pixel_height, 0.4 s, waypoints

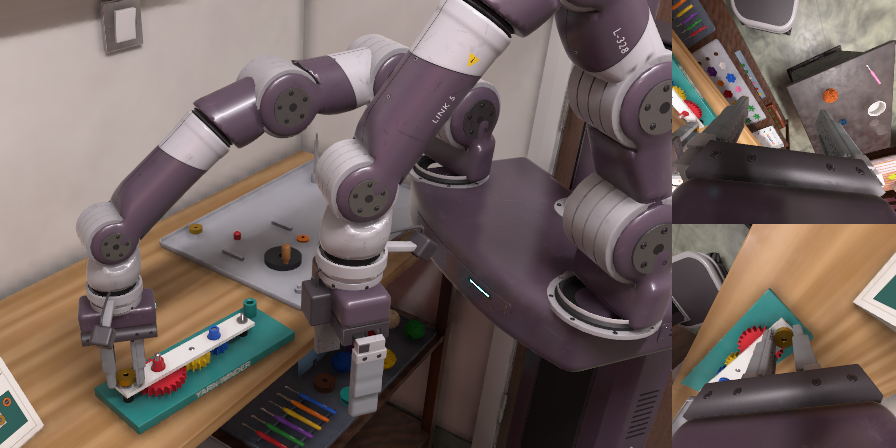R -259 678 773, 0 100 1, -96 0 -27, 27. L 33 510 599, 0 100 0, 36 0 -93, 94. Base. Camera 743, 2 48 87, 100 -5 0

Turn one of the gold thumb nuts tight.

R124372065500606501473 L343369233 B500500500
